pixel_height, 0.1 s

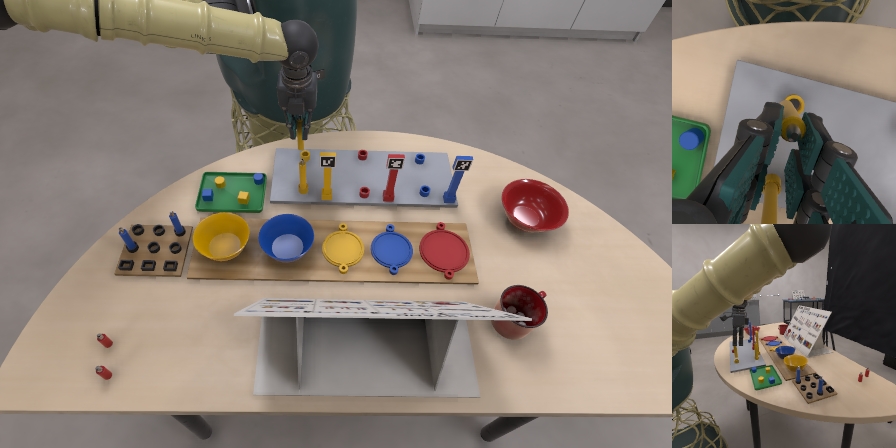R -62 690 777, -1 99 13, 100 1 -3, 14. Camera 827, 3 81 58, 100 -4 0

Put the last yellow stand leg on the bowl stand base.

R303129126500496499486
